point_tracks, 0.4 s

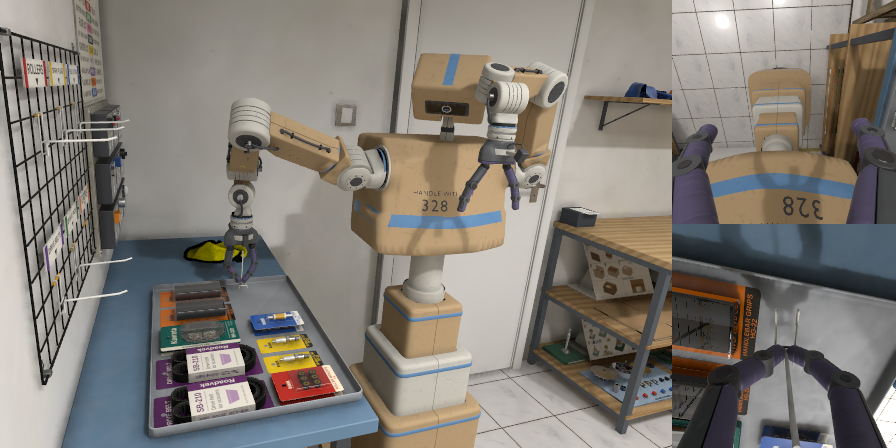R -263 147 1269, -7 96 28, 88 -7 47, 0, tips 0 -6 146, 0 10 147. L 349 -43 1044, -6 96 28, -94 4 -35, 126, tips 0 75 146, 0 -74 147. Base. Camera 566, 7 -96 -28
0: (240.4, 234.9, 1.235)
1: (236.3, 276.7, 1.264)
2: (243.3, 275.8, 1.273)
3: (0.000, -0.006, 0.146)
4: (0.000, 0.010, 0.147)
10: (497.3, 151.1, 1.011)
11: (461.6, 204.8, 1.019)
12: (514.4, 203.2, 1.070)
13: (0.000, 0.075, 0.146)
14: (0.000, -0.074, 0.147)
base: (0.000, 0.000, 0.000)

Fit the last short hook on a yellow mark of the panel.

0: (228.2, 214.9, 1.180)
1: (219.2, 259.0, 1.201)
2: (225.8, 258.2, 1.216)
3: (0.000, -0.002, 0.144)
4: (0.000, 0.003, 0.144)
10: (497.4, 151.1, 1.011)
11: (461.7, 204.8, 1.019)
12: (514.4, 203.2, 1.070)
